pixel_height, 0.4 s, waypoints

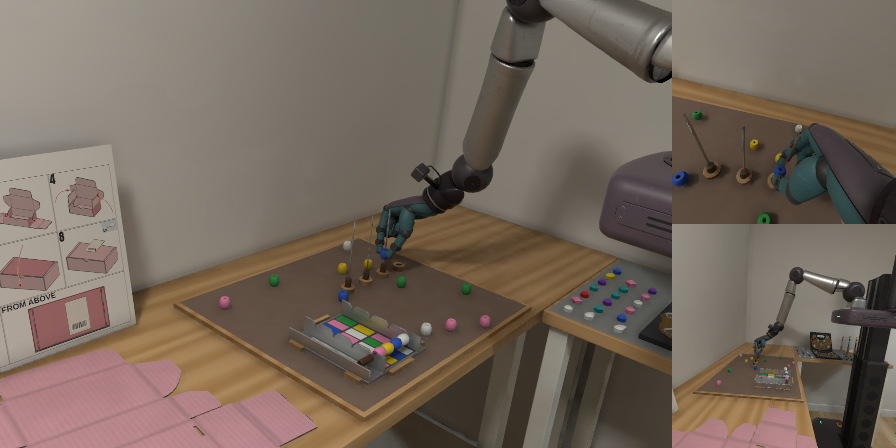R 146 524 1273, -31 93 -22, -59 0 81, 4, tips 15 31 124, 17 57 125, 7 45 63, -10 43 56, -22 42 51. Base. Camera 593, 3 35 94, 100 -9 0

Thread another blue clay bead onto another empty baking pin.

R384250066500500500496t503515495i502486494m500500500r500500500l500500500 B500500500
